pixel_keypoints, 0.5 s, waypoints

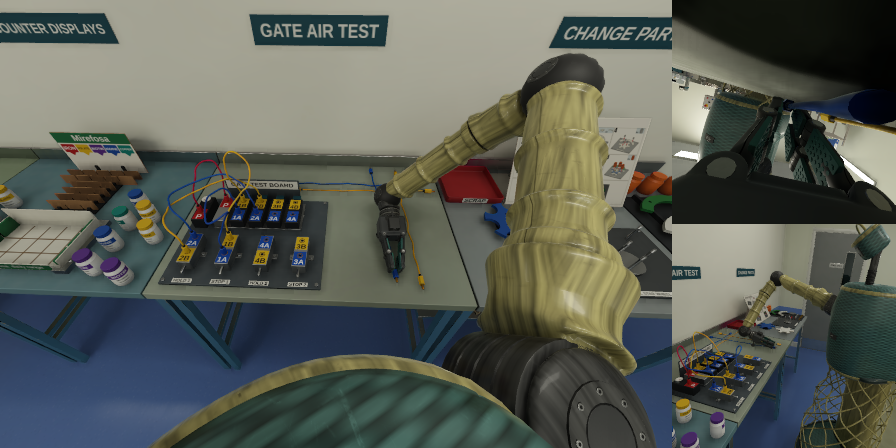R 172 117 774, 2 89 -45, 100 -1 2, 15. Base. Head -30 46. Camera 670, 0 -69 -72

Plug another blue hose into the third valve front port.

R520432298523503349531501352 B500500500 E501500
